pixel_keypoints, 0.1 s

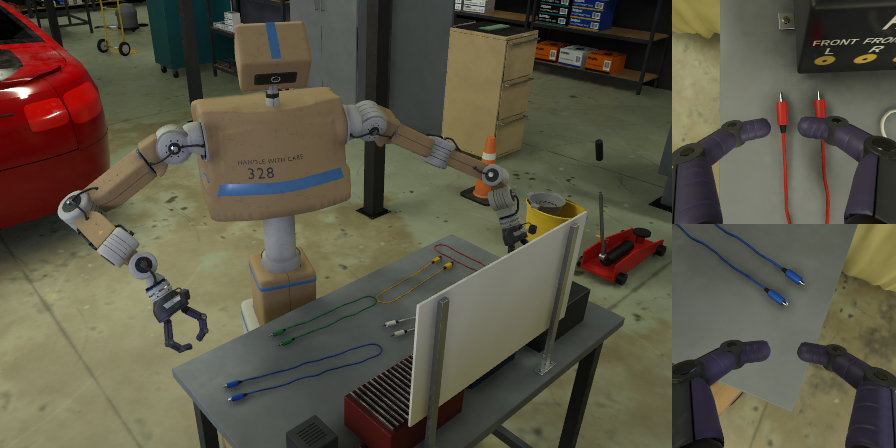R -344 299 1452, 53 84 10, -51 41 -75, 22, tips 0 -19 130, 0 19 131. L 588 143 1815, 34 94 4, -77 31 -56, 22, tips 0 19 130, 0 -19 131. Base. Camera 1054, -1 -88 -48

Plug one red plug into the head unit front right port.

R334619500366672500355686500t500500500i500500499 L677526505685585504694576507t500500500i500500500 B500500500
